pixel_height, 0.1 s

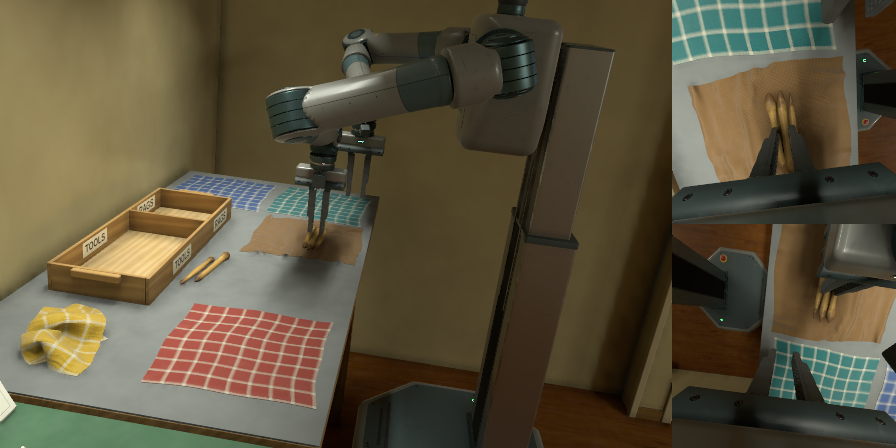R 108 506 1699, 0 100 0, -99 0 14, 29. L 6 576 1569, 0 100 0, 99 0 -14, 19. Base. Camera 604, 3 34 94, 99 -10 0

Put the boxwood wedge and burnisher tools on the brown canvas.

L312216062500500500503 B500500500
